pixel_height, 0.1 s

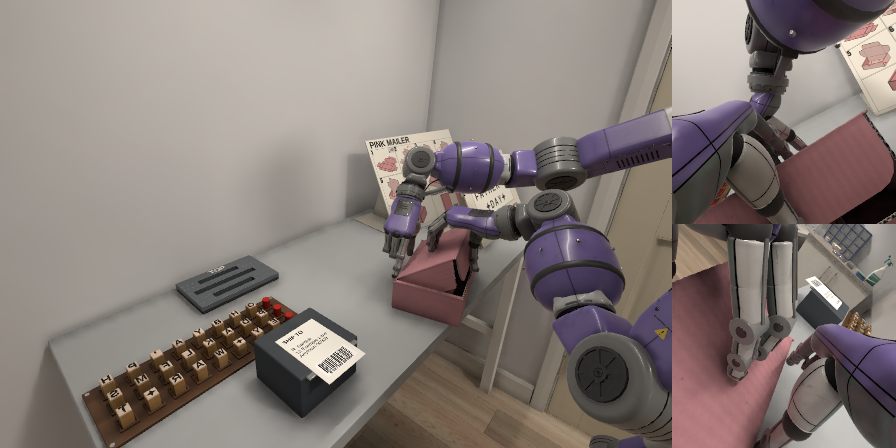R 152 385 691, -1 100 1, -46 0 -89, 66, tips 16 -8 124, 16 102 125, 6 44 74, -10 40 66. L 232 339 676, -35 88 33, 74 47 -48, 78, tips 13 30 113, 21 -64 128, 4 -60 127, -14 -60 123. Base. Camera 449, 0 39 92, 100 -1 0

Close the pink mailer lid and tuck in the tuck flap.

R401260064500500500499t499500500i499500500m500500500r500500500 L444245114504498508496t499499501i500500500m501503499r501499499 B500500500
